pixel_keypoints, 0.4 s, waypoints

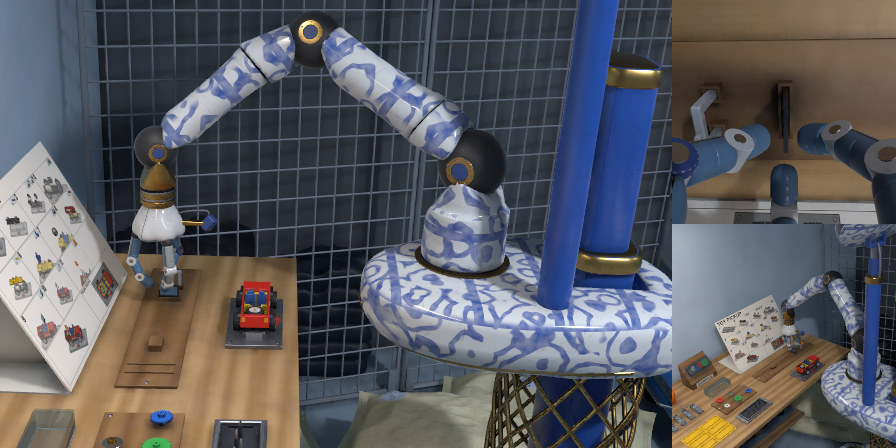R -318 102 1644, -5 93 37, -47 31 -83, 21, tips 0 -19 146, 16 9 146, -16 9 146. Base. Camera 765, 5 -93 -37

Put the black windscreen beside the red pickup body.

R323498501331584500318594503t500503500i497498500m503499500
